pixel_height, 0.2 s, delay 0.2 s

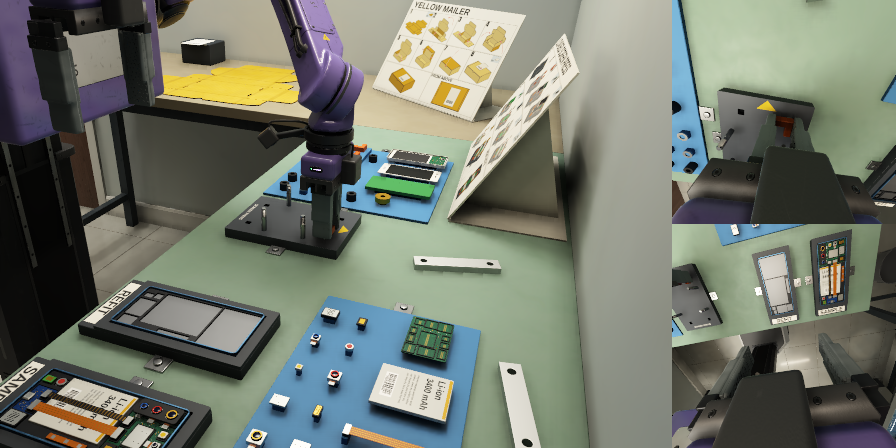R -221 151 533, 0 100 0, -34 0 -94, 94. L -1 382 735, 0 100 0, -33 0 -94, 24. Base. Camera 411, 2 46 89, 100 -4 0

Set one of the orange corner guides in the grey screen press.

R106104259 L325226025500500500511 B500500500
